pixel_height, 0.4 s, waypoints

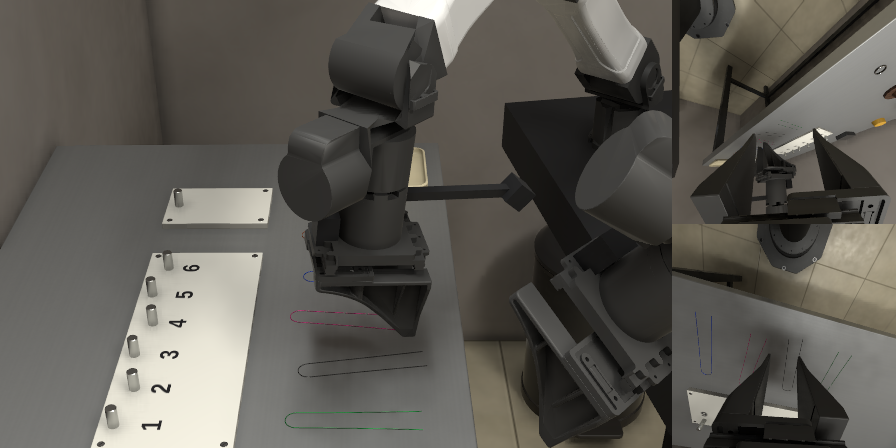R 53 575 771, -11 99 0, 14 2 -99, 36. L 168 511 565, -51 79 33, -66 -12 -74, 75. Camera 619, -1 53 85, 100 2 0

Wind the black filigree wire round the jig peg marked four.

R409309046501500497490
